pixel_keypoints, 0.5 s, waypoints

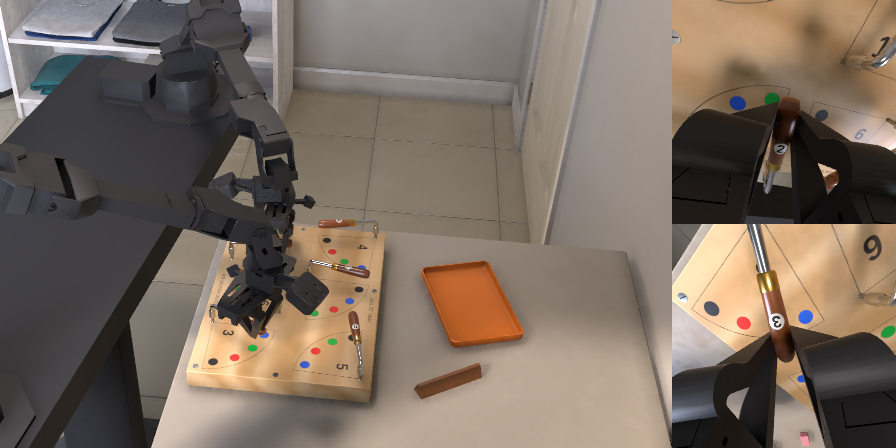R -121 164 1424, -4 79 61, 51 -51 69, 12. L -97 43 1594, 1 85 52, -3 52 -85, 10. Camera 1034, 3 -79 -61

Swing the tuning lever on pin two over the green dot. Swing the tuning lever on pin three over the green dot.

R421568501411673495433638508 L439445500441551491444523507
